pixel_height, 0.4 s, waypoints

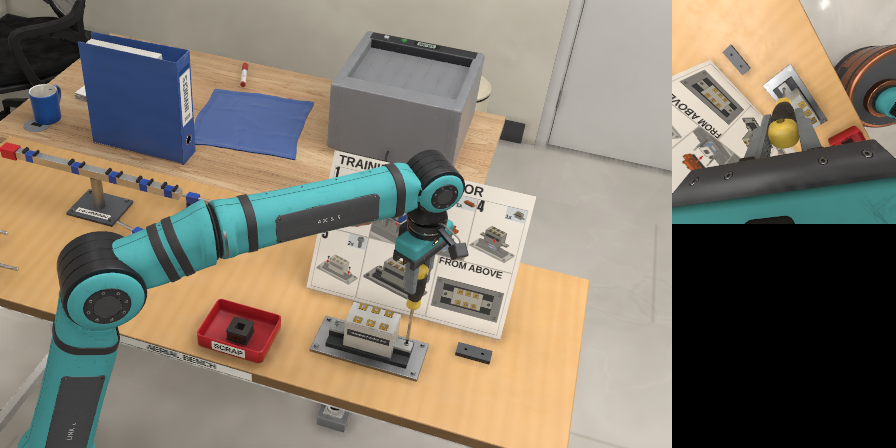R 205 1019 1105, 0 100 0, -67 0 -75, 31. Camera 1230, 4 63 78, 100 -6 0

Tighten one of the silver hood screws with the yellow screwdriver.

R415281210501625500491
